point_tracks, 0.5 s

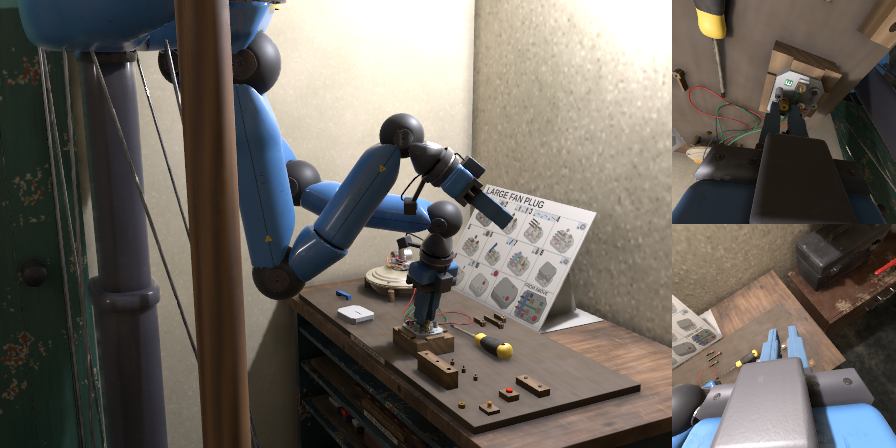R 284 -11 1303, 78 61 13, -1 23 -97, 14. L 187 190 1601, -12 89 44, -85 14 -51, 15. Base. Camera 638, -2 -97 -23
0: (447.4, 173.0, 1.287)
1: (498.6, 214.3, 1.320)
2: (502.6, 218.7, 1.286)
10: (433.5, 263.5, 1.548)
11: (417.1, 314.6, 1.592)
12: (430.2, 311.3, 1.609)
base: (0.000, 0.000, 0.000)

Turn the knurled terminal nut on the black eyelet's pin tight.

0: (447.7, 173.1, 1.288)
1: (498.8, 214.4, 1.320)
2: (502.7, 218.8, 1.287)
10: (437.8, 260.0, 1.572)
11: (424.9, 316.8, 1.578)
12: (420.7, 311.2, 1.611)
base: (0.000, 0.000, 0.001)
